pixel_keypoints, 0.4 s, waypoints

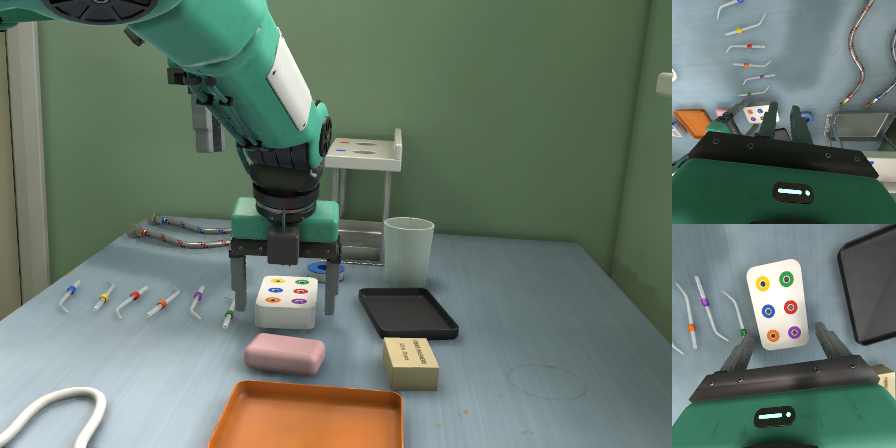R -58 87 835, -4 86 51, 100 4 1, 90. L -161 -104 939, 3 99 13, 34 -14 93, 20. Camera 322, 5 -97 -24

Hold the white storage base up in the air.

R449478501401612502496618501 L369236500
